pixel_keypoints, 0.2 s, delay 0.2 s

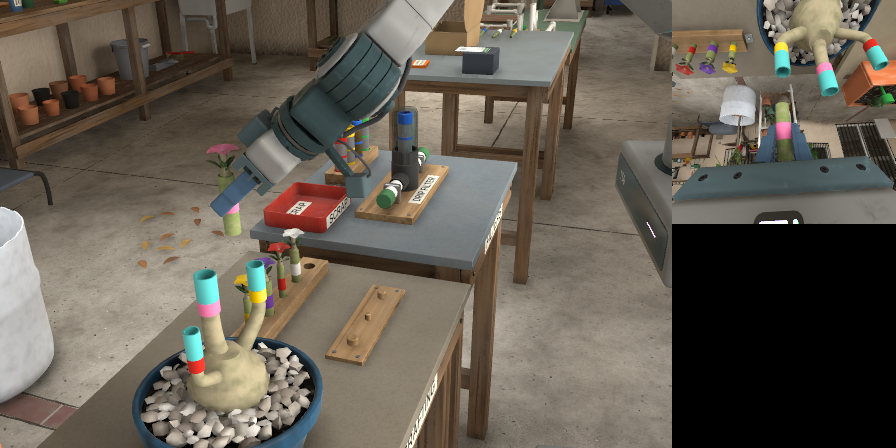R -128 -29 825, -67 54 50, -30 42 -86, 20. Base. Camera 620, -4 -91 -42

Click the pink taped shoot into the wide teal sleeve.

R428404415365494412357505430 B500500500
